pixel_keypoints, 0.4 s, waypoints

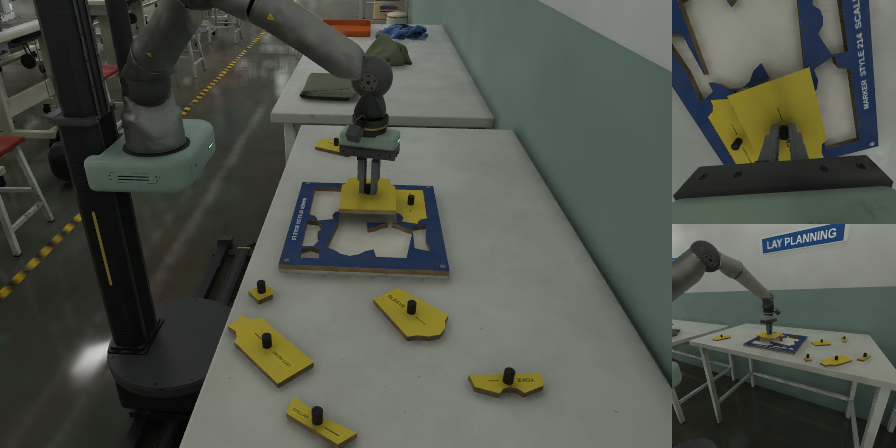R 66 -75 1111, 0 87 49, -95 -15 26, 13. Base. Camera 541, 0 -87 -49

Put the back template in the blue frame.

R533367504536452506526449503 B500500500
